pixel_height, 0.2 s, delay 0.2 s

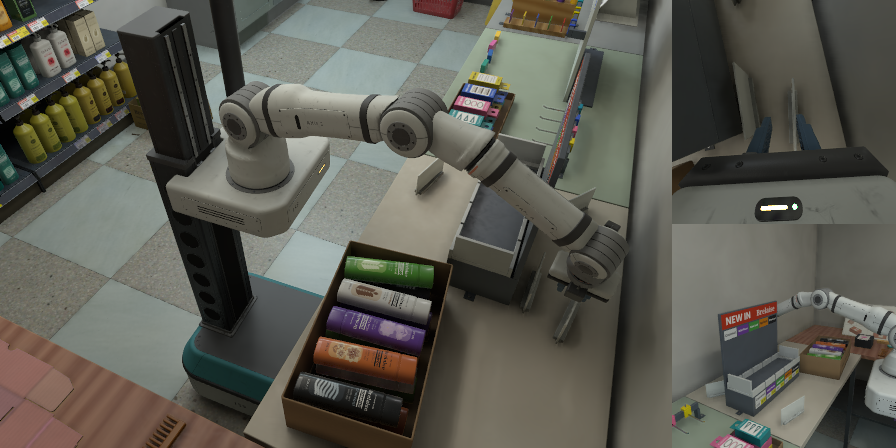R 474 831 638, 22 91 35, 83 1 -55, 35. Base. Camera 937, -1 71 71, 100 1 0

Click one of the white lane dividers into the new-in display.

R583288108499505499500
